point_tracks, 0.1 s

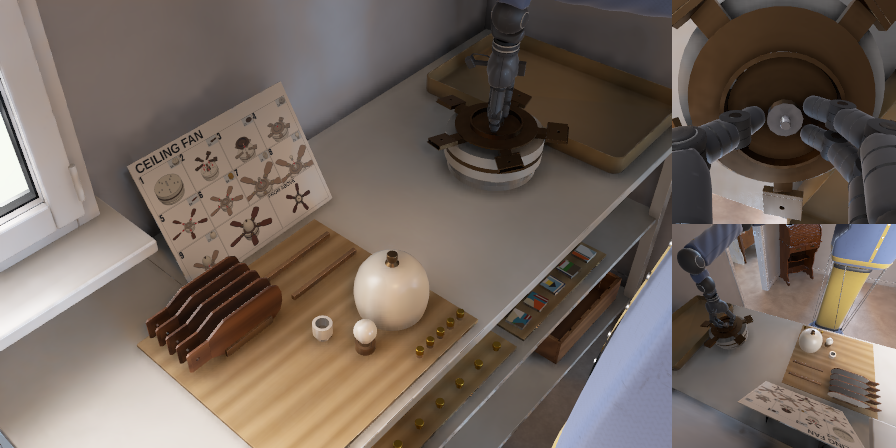R 381 -256 1858, 3 72 69, 28 -67 69, 35, tips 0 -30 177, 15 27 178, -15 28 178. Base. Camera 1996, -3 -75 -66
0: (501.3, 71.8, 1.775)
1: (493.9, 121.8, 1.839)
2: (497.2, 108.4, 1.877)
3: (0.000, -0.030, 0.177)
4: (0.015, 0.027, 0.178)
5: (-0.015, 0.028, 0.178)
base: (0.000, 0.000, 0.000)

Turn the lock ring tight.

0: (502.4, 71.5, 1.775)
1: (498.6, 121.7, 1.838)
2: (493.3, 108.0, 1.878)
